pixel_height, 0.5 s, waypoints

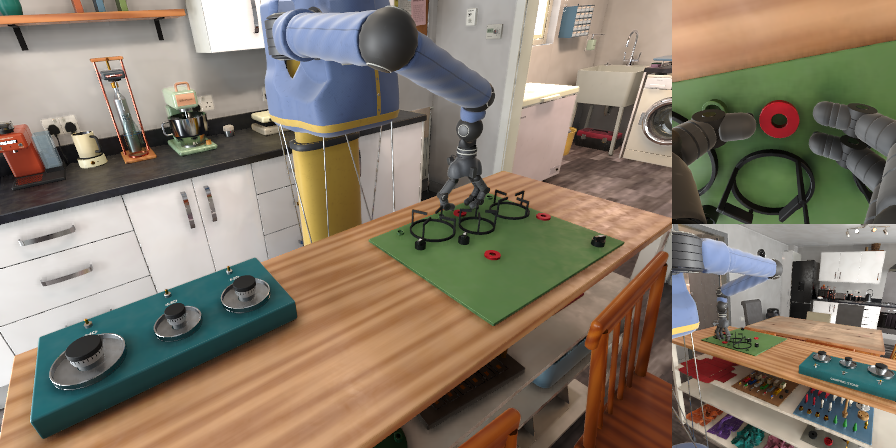R 379 554 1115, -1 100 0, 95 1 31, 48, tips 0 -36 158, 15 34 160, -15 34 160. Base. Camera 584, -3 47 88, 100 7 0

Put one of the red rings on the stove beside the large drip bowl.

R459207027500500500501t500500500i500501500m500500500 B500500500
